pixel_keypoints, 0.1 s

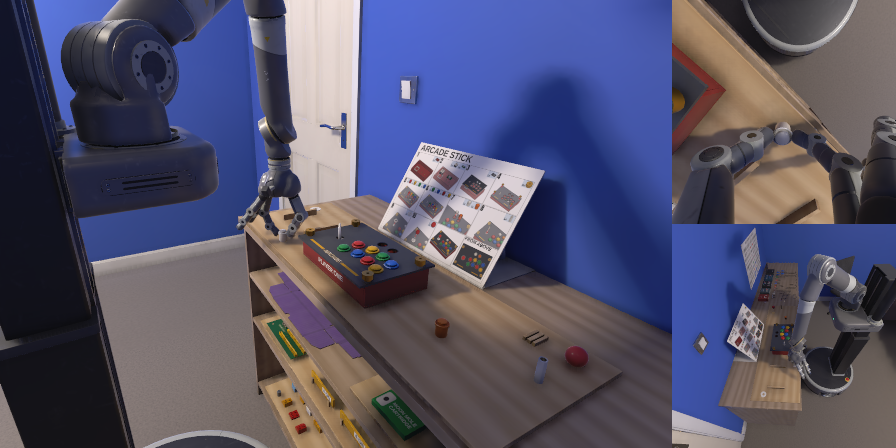R -152 15 1131, -1 93 36, -95 -12 29, 23, tips 0 -26 175, 30 117 163, 0 20 177, -30 118 162. Base. Camera 477, 1 -93 -36

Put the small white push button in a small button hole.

R450434483457497485447495482t500510497i500493505m500488495r500492506 B500500500
